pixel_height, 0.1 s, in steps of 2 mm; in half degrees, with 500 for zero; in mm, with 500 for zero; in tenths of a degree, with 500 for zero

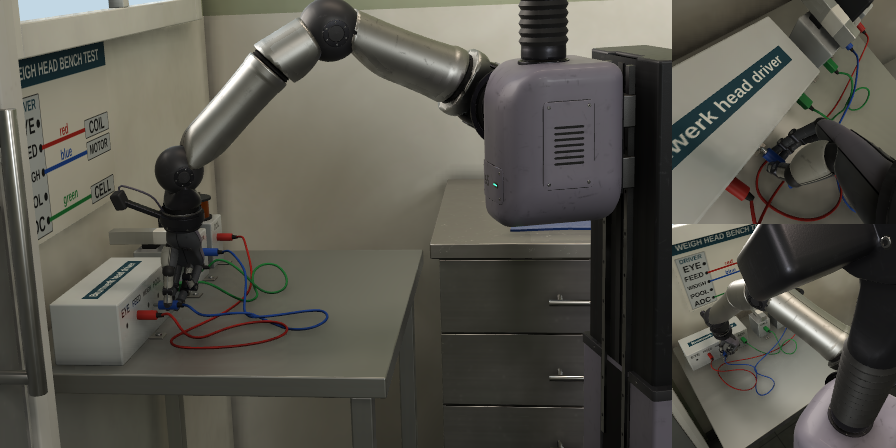R -267 483 1589, -20 87 -44, 18 48 86, 8, tips 12 29 104, 19 49 106, 6 50 104, -8 36 47. Base. Camera 1418, -1 23 97, 100 5 0

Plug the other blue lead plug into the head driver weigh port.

R164300467500502500492t504525489i498485494m499490495r500500500 B500500500
